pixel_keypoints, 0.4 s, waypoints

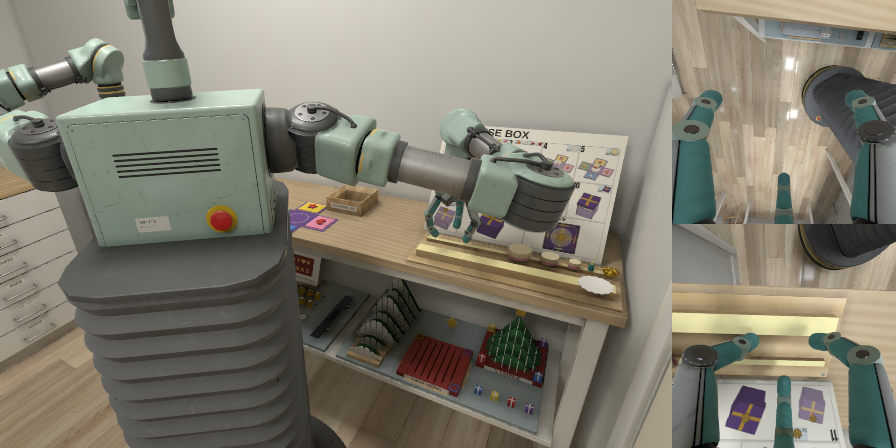R 276 15 951, 5 89 45, -53 -36 77, 64, tips 0 -40 147, 35 20 147, -34 20 146. L -551 -183 1073, 5 90 44, 99 -8 6, 142, tips 0 82 147, 71 -41 147, -71 -41 147. Base. Camera 1342, -4 -90 -44

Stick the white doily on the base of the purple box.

R694456405702547401669520420t500500500i500500500m500500500 L281328500 B500500500
